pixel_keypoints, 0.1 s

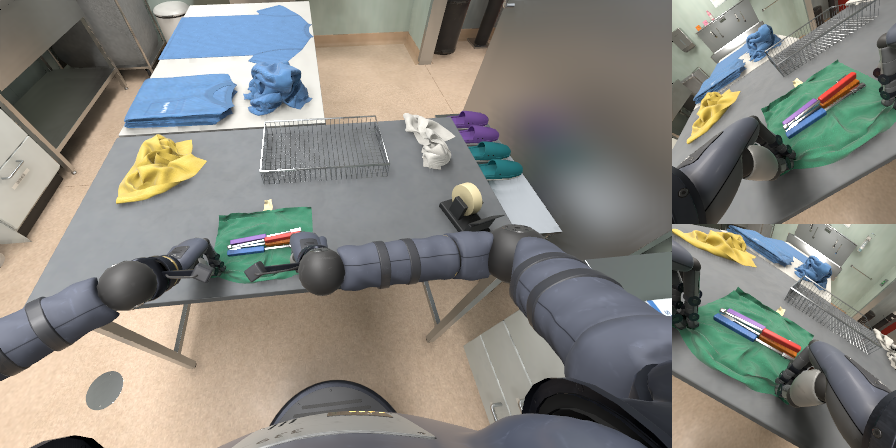R -88 94 650, -18 55 82, -15 -83 53, 0, tips 13 39 125, 18 50 125, 5 50 125, -12 47 122, -28 49 109. L -270 103 643, 16 52 84, 5 85 -53, 0, tips 15 -42 125, 24 -51 126, 4 -51 125, -13 -47 122, -28 -49 109. Base. Head -6 54. Camera 1438, 0 -58 -81

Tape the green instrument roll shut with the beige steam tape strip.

R465517506462564503462552503t504526489i501486494m500495497r500501500l500500500 L348528503380572500382560500t502477490i496514494m500506497l500499500 B500500500 E499500
